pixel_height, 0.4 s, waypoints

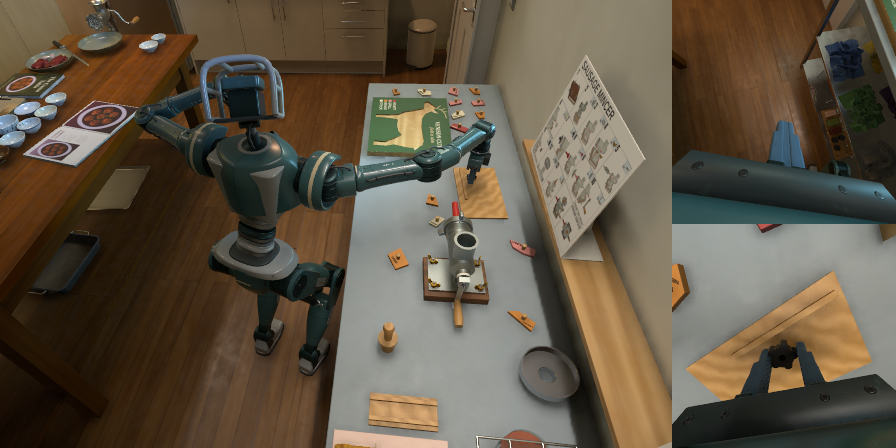R 459 1070 1228, -1 100 0, 40 1 92, 34. L -392 938 1508, 27 87 42, 84 0 -54, 0. Base. Camera 1118, -4 73 69, 100 5 0

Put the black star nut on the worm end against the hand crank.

R452143165529493522491 L250114180500500500501 B500500500
